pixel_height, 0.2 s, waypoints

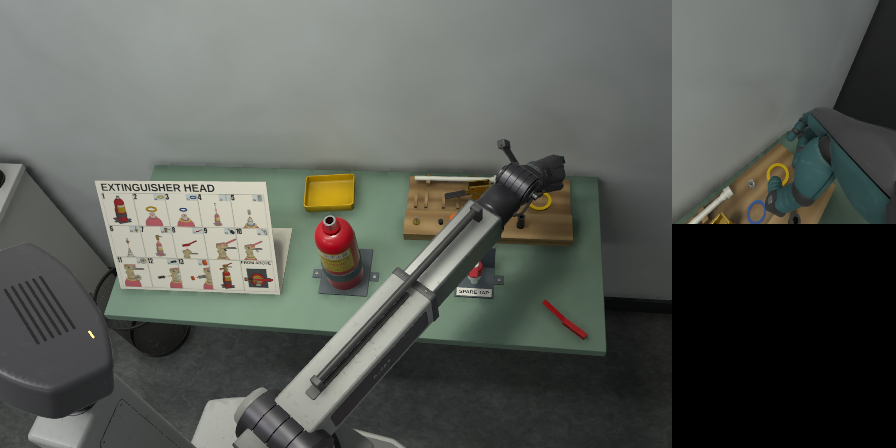R 242 1384 1004, -19 84 52, 96 4 29, 34, tips 14 11 111, 15 84 112, 6 36 87, -9 31 78, -19 32 71. Base. Camera 1557, -13 83 54, 99 15 0

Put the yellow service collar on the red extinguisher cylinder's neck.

R538176119476498489501t501500500i500500500m500500501r500500500l501500500 B500500500
